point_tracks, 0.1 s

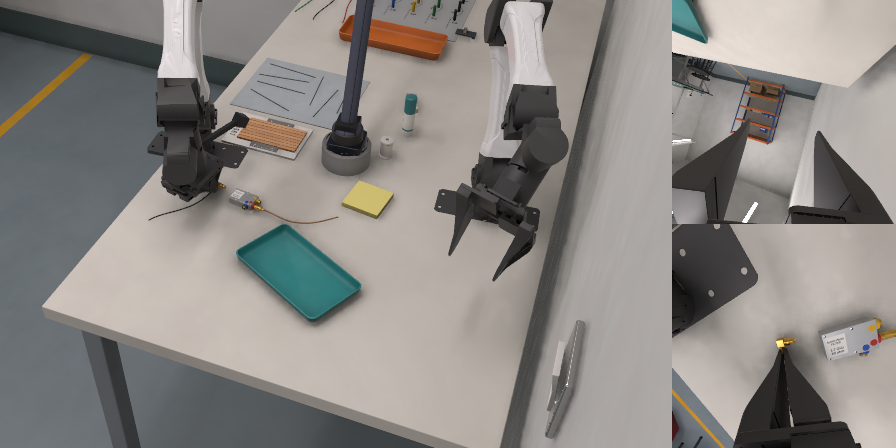R -236 -73 1553, 4 64 76, 84 40 -38, 3. L 214 58 1236, -55 82 -16, 81 48 -33, 75. Camera 1028, 4 -73 -68
0: (202.9, 140.3, 1.461)
1: (208.4, 182.9, 1.557)
2: (217.6, 187.4, 1.549)
10: (513.6, 197.1, 1.255)
11: (500.9, 276.0, 1.220)
12: (447.2, 245.5, 1.251)

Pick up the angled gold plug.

0: (202.8, 138.6, 1.458)
1: (208.9, 181.4, 1.554)
2: (217.0, 185.4, 1.546)
10: (507.8, 199.9, 1.252)
11: (493.6, 278.9, 1.218)
12: (440.9, 248.7, 1.255)
